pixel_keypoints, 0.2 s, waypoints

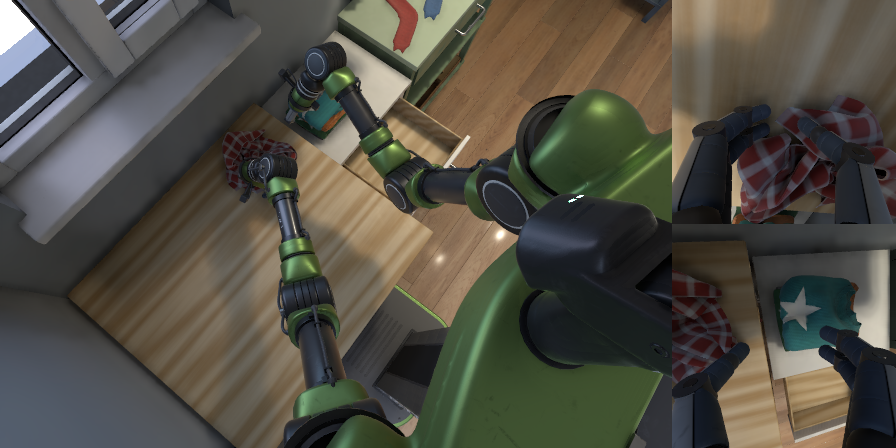R -93 -330 1161, -11 -6 99, 65 -76 2, 77, tips 0 -48 145, 12 47 147, -12 46 147. L -223 -104 1207, -9 25 96, -89 -45 3, 30, tips 0 24 145, 12 -23 146, -12 -23 146. Base. Camera 1918, 3 -28 -96

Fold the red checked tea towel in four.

R467308500454345500478302500t500500500i500500500m500500500 L419424502415440502432452501t500501500i500500500m500500500 B500500500
